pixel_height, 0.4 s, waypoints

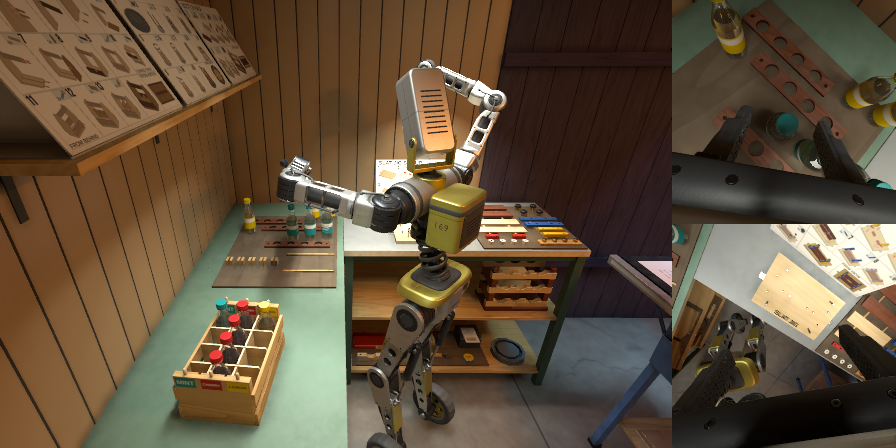R 350 318 1551, 0 100 0, 69 0 73, 110. L -200 607 1459, -30 82 48, 84 0 53, 66. Base. Camera 826, 0 45 89, 100 0 0

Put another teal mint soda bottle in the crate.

R420122508500500500500 L288196219500499500500 B500500484
